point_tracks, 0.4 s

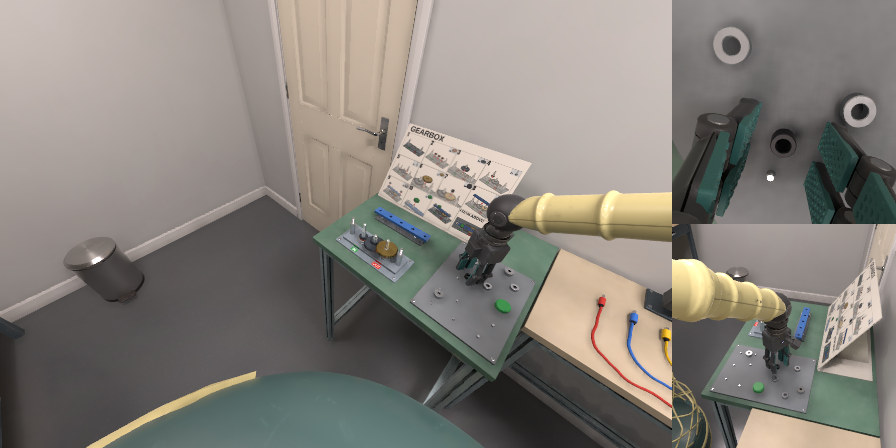R 396 141 743, 0 72 70, 16 69 -71, 44. Camera 641, 0 -73 -69
0: (487.2, 243.9, 0.660)
1: (464.3, 262.3, 0.766)
2: (476.1, 280.2, 0.721)

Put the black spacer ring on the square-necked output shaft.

0: (486.1, 245.5, 0.664)
1: (464.7, 265.5, 0.765)
2: (473.7, 279.4, 0.730)
